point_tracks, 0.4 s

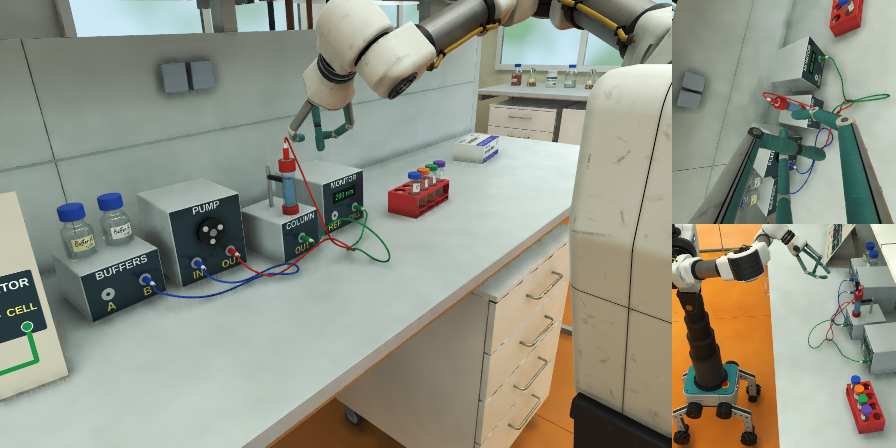R -49 -175 860, -25 27 93, 23 95 -21, 49, tips 0 54 154, 17 10 199, -17 10 199. Camera 476, -4 -92 -38
0: (322.9, 96.1, 0.748)
1: (304.8, 113.0, 0.867)
2: (312.9, 146.6, 0.852)
3: (0.000, 0.054, 0.154)
4: (0.017, 0.010, 0.199)
5: (-0.017, 0.010, 0.199)

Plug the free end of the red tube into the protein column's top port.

done
